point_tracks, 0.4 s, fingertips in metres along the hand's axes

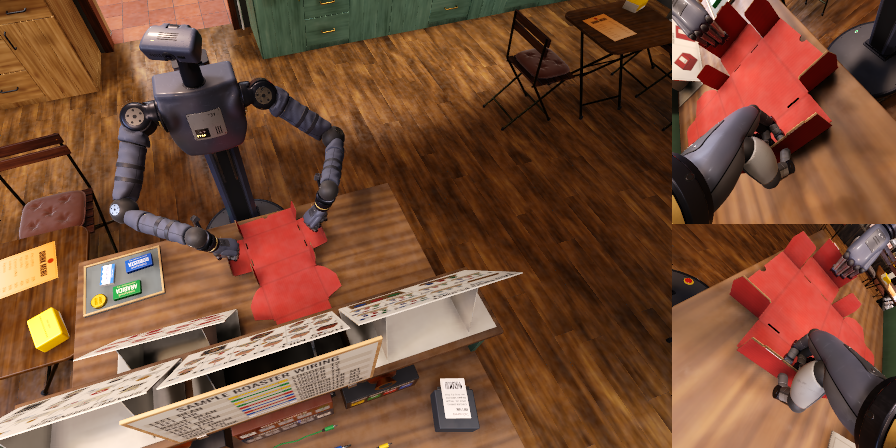R -414 128 1533, -14 62 77, 89 -27 38, 0, tips 17 32 105, 20 46 104, 6 44 71, -10 41 63, -21 39 57. L -70 2 1606, 29 46 84, 90 -44 -7, 0, tips 17 -33 106, 20 -47 105, 6 -43 71, -10 -40 63, -21 -40 56. Base. Camera 1382, -1 -57 -82
0: (225.9, 237.6, 1.441)
1: (225.5, 256.9, 1.530)
2: (230.6, 255.3, 1.537)
3 thumb: (0.017, 0.032, 0.105)
4 index: (0.020, 0.046, 0.104)
5 middle: (0.006, 0.044, 0.071)
6 ring: (-0.010, 0.041, 0.063)
7 little: (-0.021, 0.039, 0.057)
10: (307.5, 209.1, 1.505)
11: (319.9, 222.5, 1.605)
12: (315.5, 224.7, 1.607)
13 thumb: (0.017, -0.033, 0.106)
14 index: (0.020, -0.047, 0.105)
15 middle: (0.006, -0.043, 0.071)
16 ring: (-0.010, -0.040, 0.063)
17 little: (-0.021, -0.040, 0.056)
base: (0.000, 0.000, 0.000)

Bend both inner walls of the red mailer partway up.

0: (235.2, 233.5, 1.446)
1: (227.7, 254.0, 1.521)
2: (232.8, 253.1, 1.532)
3 thumb: (0.020, 0.048, 0.097)
4 index: (0.024, 0.031, 0.093)
5 middle: (0.006, 0.044, 0.066)
6 ring: (-0.010, 0.041, 0.059)
7 little: (-0.021, 0.039, 0.053)
10: (302.2, 210.4, 1.499)
11: (318.1, 221.9, 1.597)
12: (313.9, 224.3, 1.600)
13 thumb: (0.020, -0.047, 0.097)
14 index: (0.023, -0.032, 0.094)
15 middle: (0.006, -0.043, 0.066)
16 ring: (-0.010, -0.040, 0.060)
17 little: (-0.021, -0.040, 0.053)
